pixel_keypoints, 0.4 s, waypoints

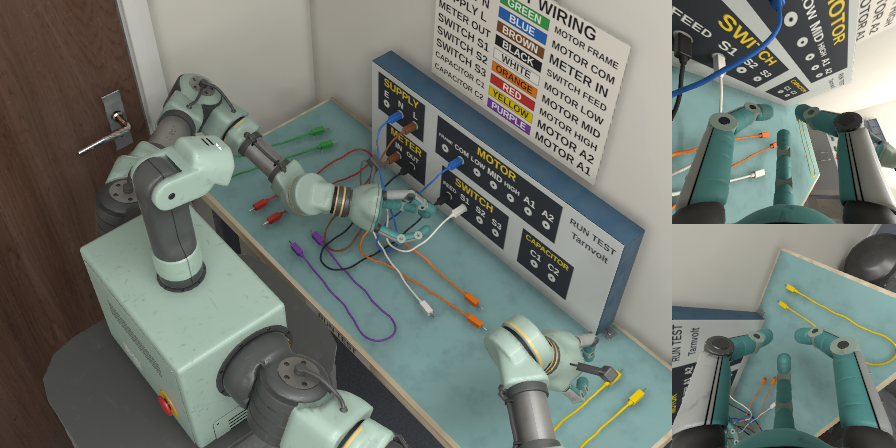R 384 228 1405, 56 23 79, -62 76 21, 30, tips 0 -23 146, 20 11 147, -20 11 147. L 172 -13 1705, 98 18 7, 17 -64 -75, 30, tips 0 23 146, 20 -11 146, -19 -12 146. Base. Camera 1411, -3 -67 -75

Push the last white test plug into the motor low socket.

R711700500749697500730727500t500500500i499500499m500500500 L528465500581515488573530489t500500500i500501499m500500500 B500500500
